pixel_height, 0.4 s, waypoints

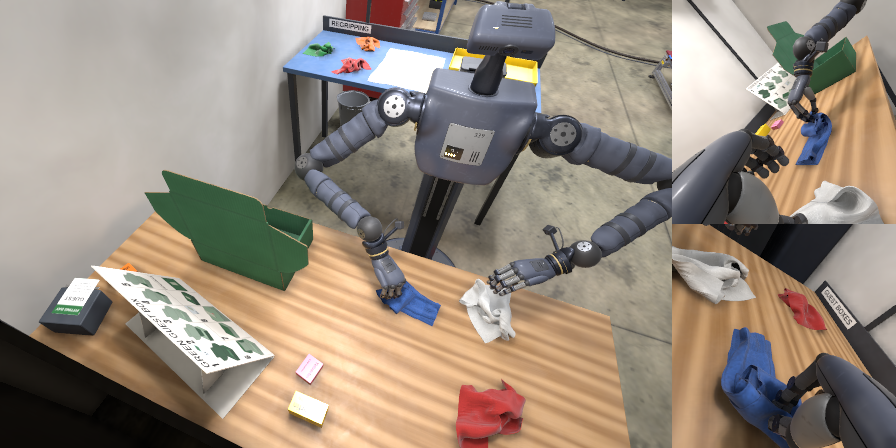R 197 920 509, 7 99 -11, 54 -13 -83, 3, tips 16 35 125, 22 53 126, 8 53 127, -12 47 122, -27 49 110. L 501 844 495, -42 91 -8, 89 42 15, 56, tips 15 -12 124, 21 -83 125, 4 -83 125, -13 -83 122, -28 -84 109. Base. Camera 962, 2 76 65, 100 -2 0

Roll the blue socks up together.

R395290059522487518497t504538481i497478489m497486493r500500500l500500500 L499283118500500500501i500499500m500500500l500500500 B500500500
